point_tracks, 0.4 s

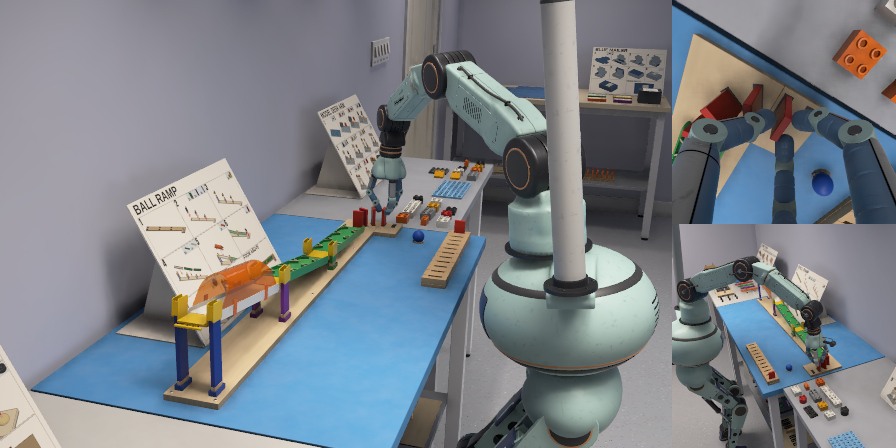R 136 -43 2214, -6 94 33, 95 16 -26, 17, tips 0 -17 147, 14 9 146, -14 9 146. Base. Camera 679, 2 -95 -30
0: (388.3, 165.1, 2.174)
1: (378.0, 206.2, 2.218)
2: (391.1, 208.3, 2.209)
3: (0.000, -0.017, 0.147)
4: (0.014, 0.009, 0.146)
5: (-0.014, 0.009, 0.146)
base: (0.000, 0.000, 0.000)

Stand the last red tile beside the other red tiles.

0: (389.4, 158.3, 2.169)
1: (377.2, 199.4, 2.213)
2: (394.0, 201.9, 2.202)
3: (0.000, -0.022, 0.146)
4: (0.018, 0.011, 0.146)
5: (-0.019, 0.011, 0.146)
